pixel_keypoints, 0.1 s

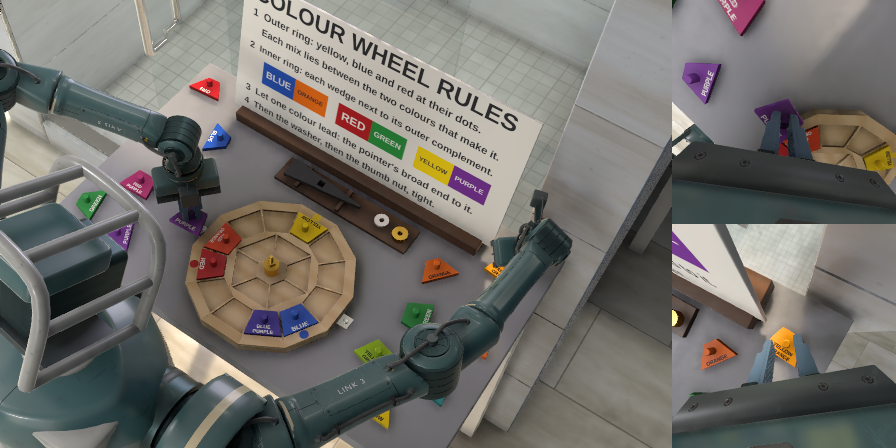R 316 59 1592, -7 14 99, 99 -6 8, 27. L -264 -21 1614, -4 56 83, 97 -18 17, 12. Base. Camera 1401, 4 -55 -83

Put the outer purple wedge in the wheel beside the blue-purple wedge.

R692536500 L362450477374511477359513477 B500500500
